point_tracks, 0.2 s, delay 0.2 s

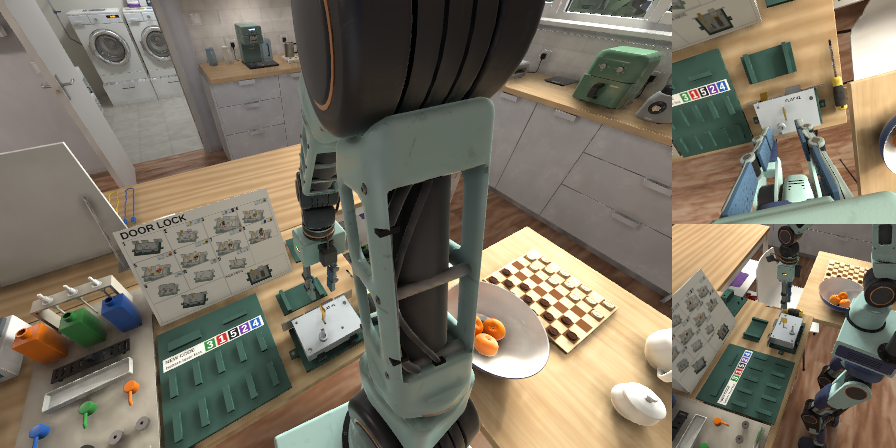R -36 153 655, -1 77 64, 87 -31 38, 40. Base. Camera 771, 0 -73 -69
0: (318.8, 251.0, 0.578)
1: (309.2, 290.6, 0.644)
2: (331.2, 280.8, 0.666)
base: (0.000, 0.000, 0.000)

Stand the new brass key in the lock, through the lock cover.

done
